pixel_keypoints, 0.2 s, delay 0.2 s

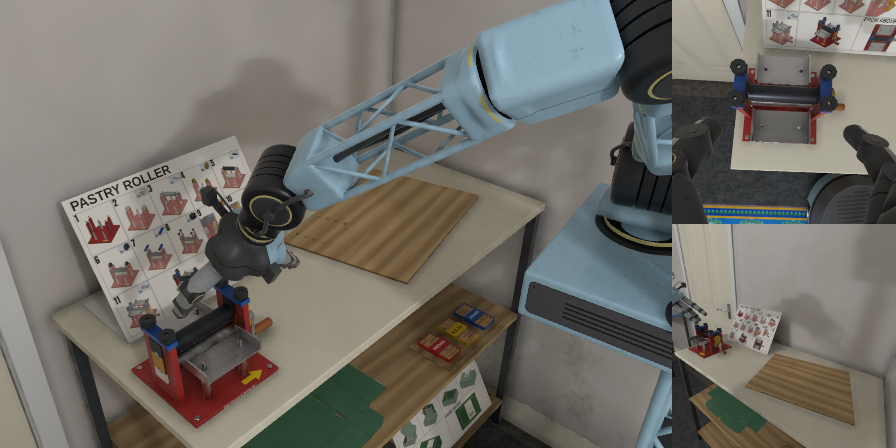R -179 95 1017, -40 51 76, 68 -40 62, 127, tips 0 -77 176, 30 125 157, 0 74 179, -30 124 157. Camera 1707, -1 -85 -52

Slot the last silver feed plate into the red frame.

done
